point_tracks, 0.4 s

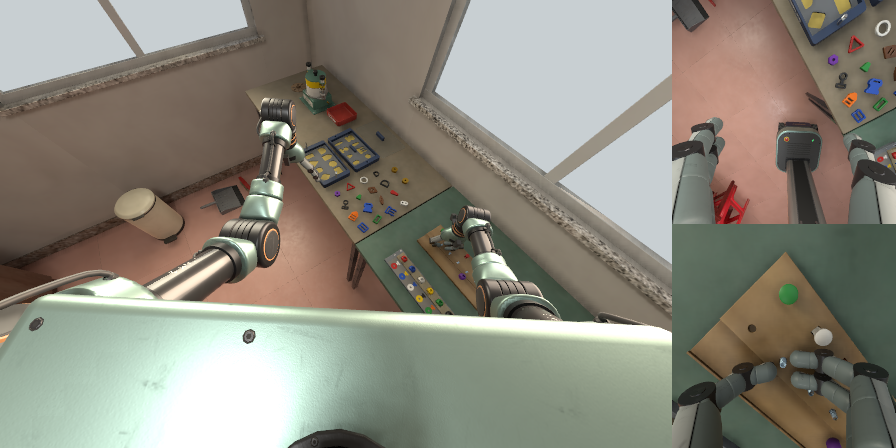R 427 91 903, 0 46 89, 99 9 -5, 12, tips 0 -16 129, 12 14 130, -12 14 131. L -137 -156 750, 0 47 88, 100 5 -2, 126, tips 0 75 145, 12 -74 147, -12 -74 147. Base. Camera 852, 0 -47 -88
0: (454.9, 232.8, 0.797)
1: (436.7, 245.1, 0.904)
2: (444.8, 245.8, 0.903)
3: (0.000, -0.016, 0.129)
4: (0.012, 0.014, 0.130)
5: (-0.012, 0.014, 0.131)
10: (287.3, 149.4, 0.644)
11: (315.8, 177.4, 0.749)
12: (272.4, 175.7, 0.752)
13: (0.000, 0.075, 0.145)
14: (0.012, -0.074, 0.147)
15: (-0.012, -0.074, 0.147)
base: (0.000, 0.000, 0.000)

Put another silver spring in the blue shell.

0: (454.8, 232.9, 0.798)
1: (438.2, 245.3, 0.904)
2: (443.2, 245.8, 0.903)
3: (0.000, -0.008, 0.129)
4: (0.012, 0.006, 0.130)
5: (-0.012, 0.006, 0.130)
